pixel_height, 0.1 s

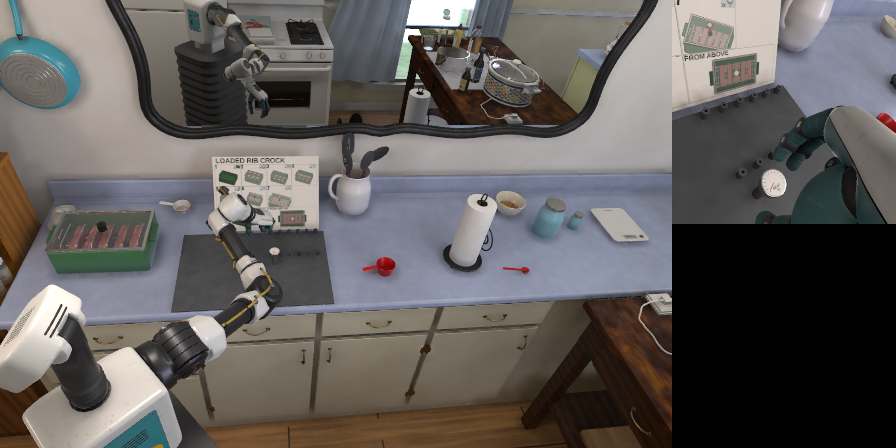R -192 1126 1203, -9 99 11, 78 0 63, 45, tips 15 17 124, 23 77 126, 6 77 125, -10 40 66, -21 39 59. Base. Camera 1312, 5 66 75, 100 -7 0

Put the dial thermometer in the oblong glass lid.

R257230185500500500501t500499500i500501500m500500500r500500499l501500499 B495496499
